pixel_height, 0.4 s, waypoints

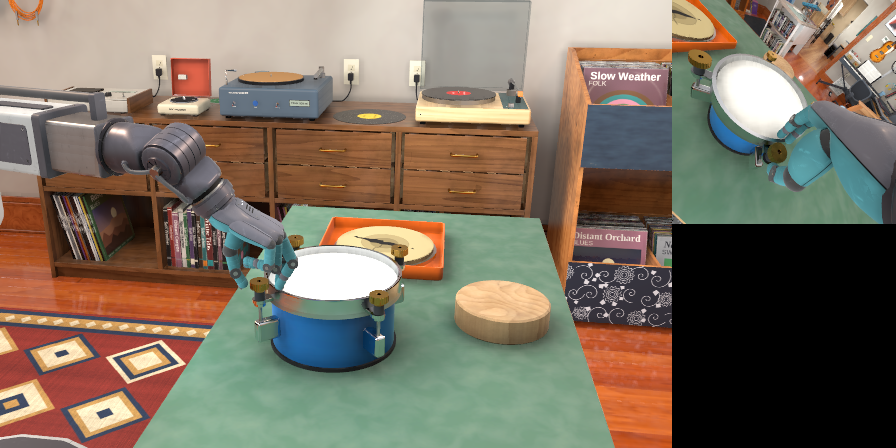R -112 452 975, 0 100 1, 100 0 4, 40, tips 15 20 122, 24 75 123, 6 75 123, -9 31 78, -18 32 71. Base. Camera 592, 0 35 94, 100 0 0

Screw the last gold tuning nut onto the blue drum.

R260278141500500500489t500505500i500493500m500495500r501500499l500501500 B500500500
